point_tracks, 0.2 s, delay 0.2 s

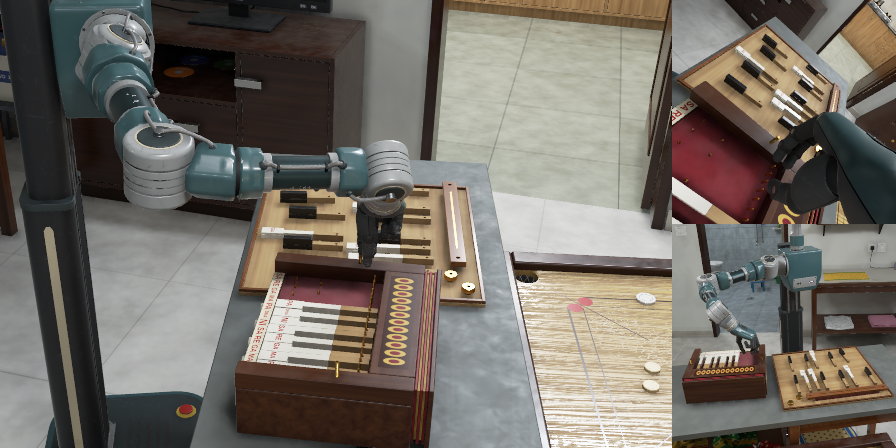R 51 47 1531, -5 88 47, 2 -47 88, 19, tips 15 30 125, 23 63 125, 6 63 125, -10 41 66, -21 39 60. Base. Camera 960, 2 -87 -49
0: (371.0, 185.6, 1.474)
1: (366.4, 257.9, 1.514)
2: (366.2, 246.1, 1.548)
3: (0.015, 0.030, 0.125)
4: (0.023, 0.063, 0.125)
5: (0.006, 0.063, 0.125)
6: (-0.010, 0.041, 0.066)
7: (-0.021, 0.039, 0.060)
base: (0.000, 0.000, 0.000)

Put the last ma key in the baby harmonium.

0: (391.8, 160.3, 1.556)
1: (387.8, 229.3, 1.596)
2: (386.9, 218.8, 1.630)
3: (0.015, 0.031, 0.124)
7: (-0.021, 0.040, 0.059)
